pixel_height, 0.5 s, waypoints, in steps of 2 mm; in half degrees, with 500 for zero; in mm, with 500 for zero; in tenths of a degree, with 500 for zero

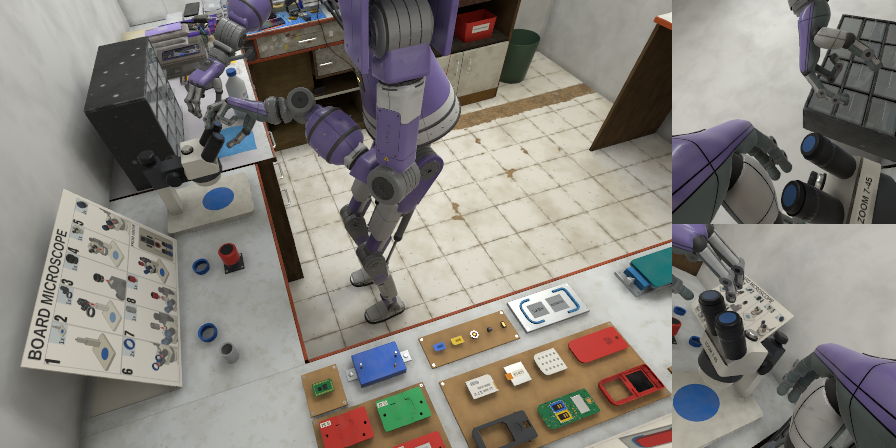R -426 612 969, -21 94 -26, -58 -34 -74, 53, tips 15 13 125, 24 80 126, 6 81 125, -10 40 66. L -340 571 795, -75 54 -39, 66 62 -41, 51, tips 15 -13 124, 24 -78 126, 6 -79 126, -10 -41 60. Base. Camera 1584, -6 77 64, 100 8 0

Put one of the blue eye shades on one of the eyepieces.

R207109486500500500501t500500500i500501500m500500500r500499499 L222126514500500500502t500500500i500498499m500499500r500500505 B500500500
